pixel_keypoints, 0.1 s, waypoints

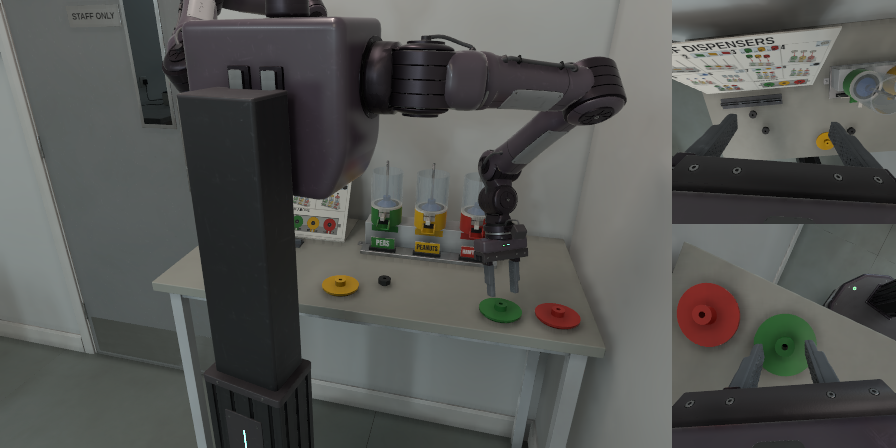R 385 151 1070, 9 99 10, -97 11 -21, 49. L -76 -333 1364, 2 92 39, 90 16 -41, 110. Base. Camera 1491, -2 -92 -39

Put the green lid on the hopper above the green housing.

R661534509677606509650613509 L472266500493332500455328500 B500500500
